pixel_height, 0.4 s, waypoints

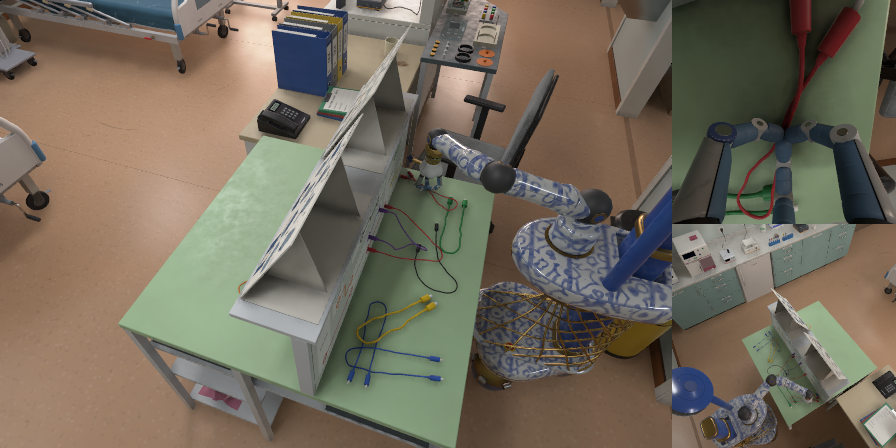R 364 1178 1222, 0 100 0, 89 -1 45, 1, tips 0 -9 133, 7 6 134, -6 3 131. Base. Camera 1185, 0 75 66, 100 0 0

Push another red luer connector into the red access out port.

R426184024500500500499t500506496i492493494m503499498 B500500500
